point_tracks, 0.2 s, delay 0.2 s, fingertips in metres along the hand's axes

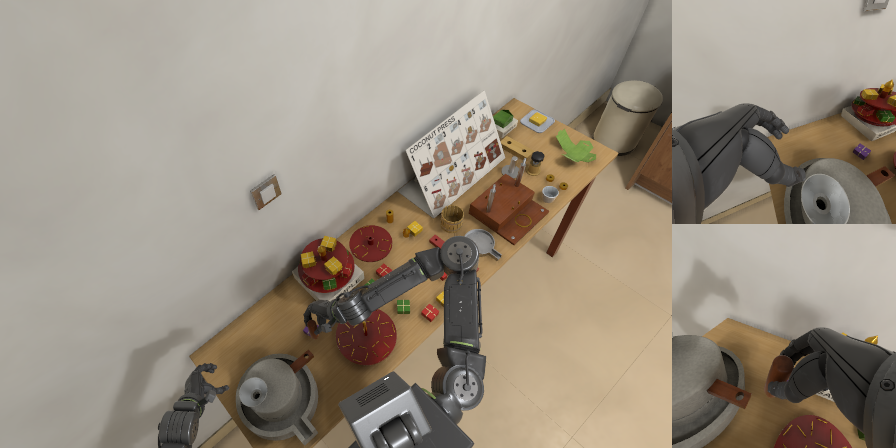R -66 294 1347, -26 77 59, -62 -60 51, 21, tips 13 21 105, 19 54 105, 6 54 106, -9 36 47, -18 35 43. L -305 401 1220, 52 13 84, 64 59 -49, 52, tips 13 -7 105, 20 -72 106, 6 -71 105, -8 -33 56, -18 -33 50. Base. Camera 2257, -11 -57 -81
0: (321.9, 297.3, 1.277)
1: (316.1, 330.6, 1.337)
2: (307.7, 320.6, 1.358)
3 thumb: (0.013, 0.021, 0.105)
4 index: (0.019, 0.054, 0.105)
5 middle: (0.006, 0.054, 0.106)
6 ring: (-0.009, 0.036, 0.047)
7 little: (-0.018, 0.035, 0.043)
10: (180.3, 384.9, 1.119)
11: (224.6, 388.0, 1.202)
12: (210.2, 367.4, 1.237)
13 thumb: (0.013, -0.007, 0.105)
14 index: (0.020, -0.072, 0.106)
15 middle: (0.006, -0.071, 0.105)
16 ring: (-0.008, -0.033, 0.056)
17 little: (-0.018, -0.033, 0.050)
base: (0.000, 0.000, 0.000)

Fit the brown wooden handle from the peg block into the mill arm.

0: (311.1, 316.7, 1.273)
1: (304.2, 347.2, 1.337)
2: (299.0, 340.7, 1.350)
3 thumb: (0.014, 0.038, 0.100)
4 index: (0.018, 0.046, 0.102)
5 middle: (0.005, 0.045, 0.103)
6 ring: (-0.009, 0.036, 0.046)
7 little: (-0.018, 0.034, 0.043)
10: (180.1, 385.0, 1.119)
11: (224.5, 388.1, 1.202)
12: (210.1, 367.5, 1.237)
16 ring: (-0.008, -0.034, 0.055)
